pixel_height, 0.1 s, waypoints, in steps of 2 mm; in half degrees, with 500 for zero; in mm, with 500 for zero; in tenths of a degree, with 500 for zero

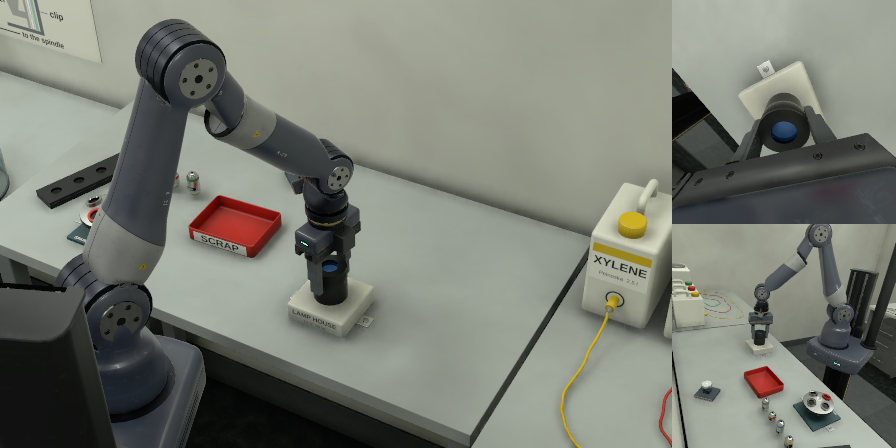R -51 1225 1402, 0 100 0, 64 0 76, 57. Base. Camera 2150, -2 62 78, 100 3 0

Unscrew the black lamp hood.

R329275463501569499512 B500500500
